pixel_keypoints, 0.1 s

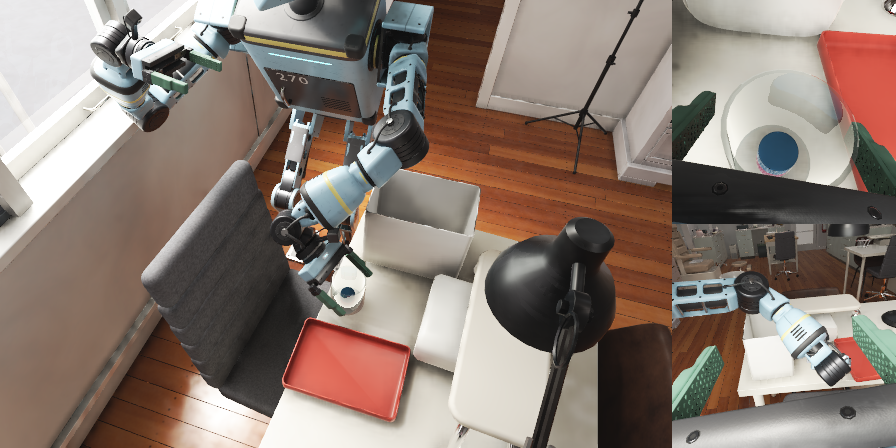R -278 -302 914, 91 38 -16, -37 60 -70, 110. L 40 152 1018, 70 70 15, -54 65 -54, 110. Camera 1669, 1 -64 -77

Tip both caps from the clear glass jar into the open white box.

L479544500506621511526577490
